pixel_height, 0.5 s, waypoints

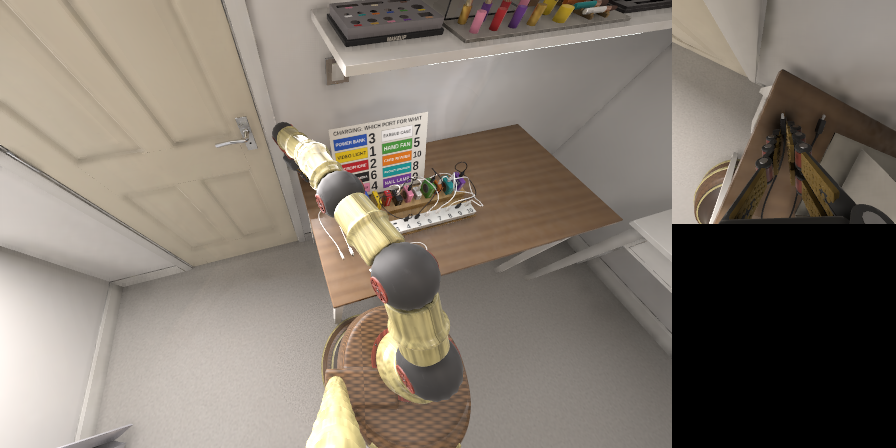R -129 788 716, 18 97 17, 70 -25 67, 8. Base. Camera 817, 0 86 51, 100 0 0

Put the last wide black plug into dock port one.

R308177023481500520515 B500500500
